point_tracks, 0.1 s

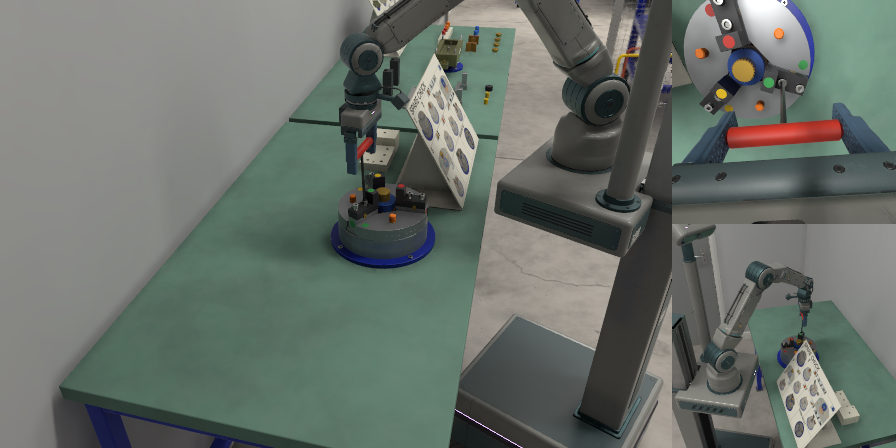R 55 -142 1308, 3 83 55, -41 51 -76, 95. Base. Camera 1679, -4 -84 -55
0: (360.7, 103.7, 1.242)
1: (370.7, 145.4, 1.351)
2: (350.4, 168.5, 1.264)
base: (0.000, 0.000, 0.000)

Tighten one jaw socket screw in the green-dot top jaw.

0: (360.8, 104.4, 1.242)
1: (379.0, 149.1, 1.337)
2: (342.4, 164.9, 1.282)
